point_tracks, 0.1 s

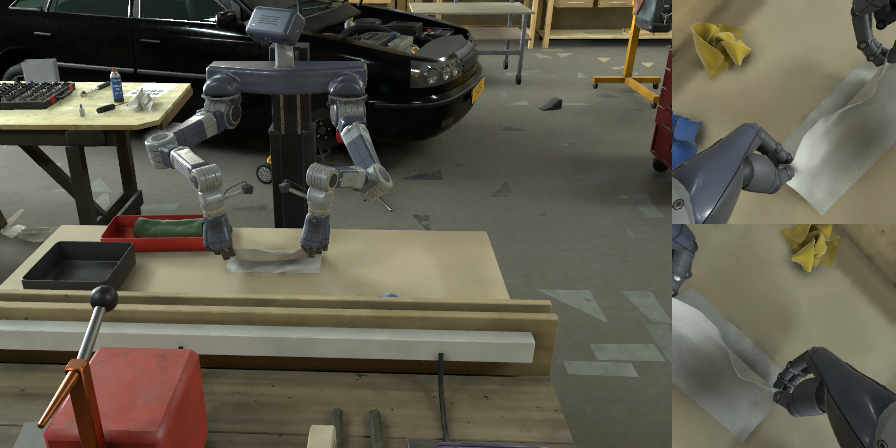R -303 78 1880, 4 52 86, 15 84 -52, 0, tips 16 40 125, 23 53 125, 7 52 127, -10 43 56, -22 42 51. L -70 74 1881, 3 51 86, 22 -84 50, 0, tips 16 -41 124, 24 -50 126, 6 -48 126, -10 -43 56, -22 -42 51. Base. Camera 1744, -1 -90 -43
0: (220.6, 228.8, 1.777)
1: (228.5, 247.1, 1.885)
2: (228.9, 253.2, 1.874)
3: (0.016, 0.040, 0.125)
4: (0.023, 0.053, 0.125)
5: (0.007, 0.052, 0.127)
6: (-0.010, 0.043, 0.056)
7: (-0.022, 0.042, 0.051)
10: (307.8, 227.6, 1.778)
11: (311.4, 246.0, 1.886)
12: (309.7, 252.0, 1.876)
13: (0.016, -0.041, 0.124)
14: (0.024, -0.050, 0.126)
15: (0.006, -0.048, 0.126)
16: (-0.010, -0.043, 0.056)
17: (-0.022, -0.042, 0.051)
base: (0.000, 0.000, 0.000)

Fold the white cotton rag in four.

0: (219.6, 230.2, 1.772)
1: (228.1, 245.9, 1.883)
2: (228.7, 252.2, 1.874)
3: (0.018, 0.068, 0.112)
4: (0.021, 0.042, 0.120)
5: (0.005, 0.036, 0.118)
7: (-0.021, 0.042, 0.051)
10: (307.9, 229.1, 1.773)
11: (311.3, 244.9, 1.884)
12: (309.6, 251.1, 1.875)
13: (0.019, -0.067, 0.112)
14: (0.019, -0.035, 0.119)
15: (0.005, -0.035, 0.118)
17: (-0.021, -0.041, 0.051)
